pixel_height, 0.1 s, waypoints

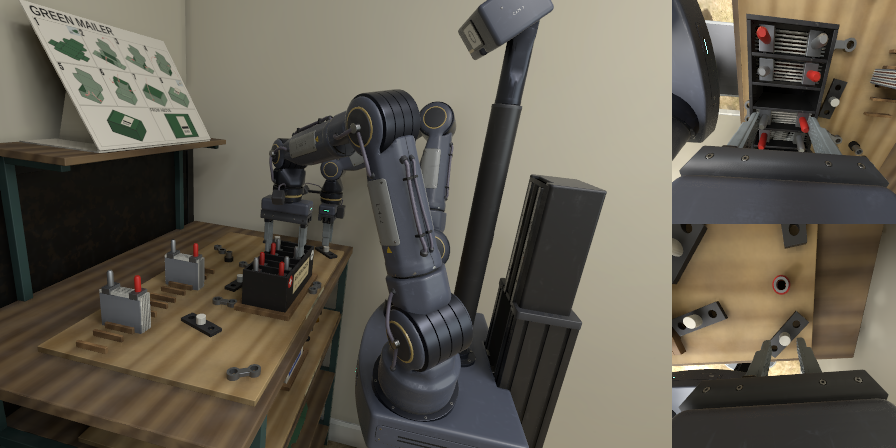R 10 390 1132, 0 100 0, 18 0 98, 36. L -91 329 863, 0 100 0, -98 0 21, 69. Base. Camera 449, 3 29 96, 100 -10 0

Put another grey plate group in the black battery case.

R326239059500500500501 L284248119500501500508 B501500500
